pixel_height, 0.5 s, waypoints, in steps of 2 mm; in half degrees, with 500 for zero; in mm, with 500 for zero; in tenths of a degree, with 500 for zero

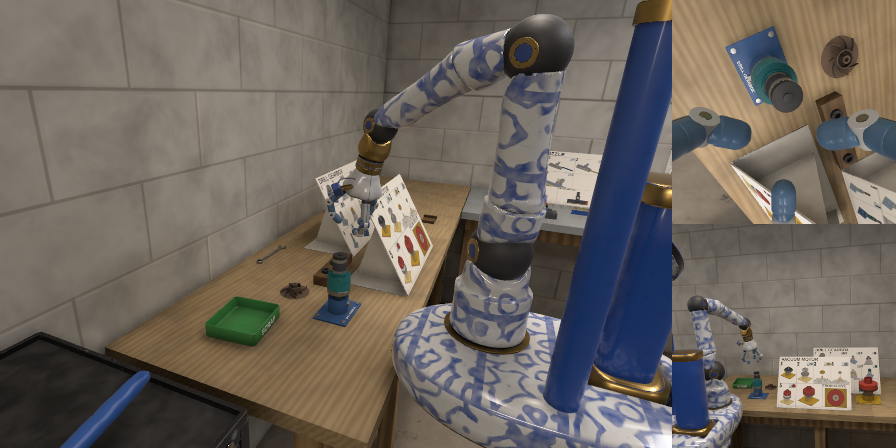R 47 314 897, -20 97 17, -26 -22 94, 49, tips 0 -32 133, 28 16 133, -28 16 133. Base. Camera 1416, 1 32 95, 100 -3 0

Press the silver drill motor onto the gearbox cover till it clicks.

R353220559506500507501t500500500i501500500m500500500 B500500500
